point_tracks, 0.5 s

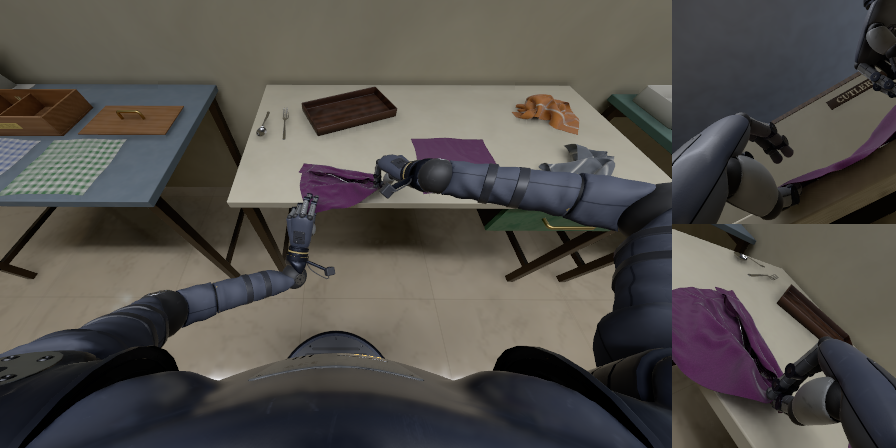R 130 -122 673, -11 32 94, -42 -87 25, 0, tips 14 42 125, 25 45 124, 7 52 126, -10 43 56, -22 42 51. L -68 -60 686, 19 -78 60, -1 61 79, 29, tips 16 -28 123, 23 -71 125, 6 -73 125, -10 -40 65, -21 -39 58. Base. Head 0 57. Camera 1403, 0 -54 -84
0: (392.3, 158.8, 0.560)
1: (379.7, 185.2, 0.671)
2: (376.6, 179.7, 0.676)
3: (0.014, 0.042, 0.125)
4: (0.025, 0.045, 0.124)
5: (0.007, 0.052, 0.126)
6: (-0.010, 0.043, 0.056)
7: (-0.022, 0.042, 0.051)
10: (301.9, 234.9, 0.614)
11: (313.5, 208.5, 0.706)
12: (312.4, 197.7, 0.667)
13: (0.016, -0.028, 0.123)
14: (0.023, -0.071, 0.125)
15: (0.006, -0.073, 0.125)
16: (-0.010, -0.040, 0.065)
17: (-0.021, -0.039, 0.058)
base: (0.000, 0.000, 0.000)
head: (0.000, 1.001)

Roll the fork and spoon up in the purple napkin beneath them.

3: (0.019, 0.071, 0.111)
4: (0.020, 0.036, 0.119)
5: (0.004, 0.035, 0.117)
6: (-0.010, 0.042, 0.056)
7: (-0.021, 0.041, 0.052)
10: (302.1, 236.1, 0.619)
11: (313.6, 209.1, 0.708)
12: (312.7, 199.8, 0.674)
13: (0.015, -0.028, 0.124)
14: (0.023, -0.065, 0.125)
15: (0.006, -0.067, 0.124)
16: (-0.010, -0.040, 0.066)
17: (-0.021, -0.039, 0.060)
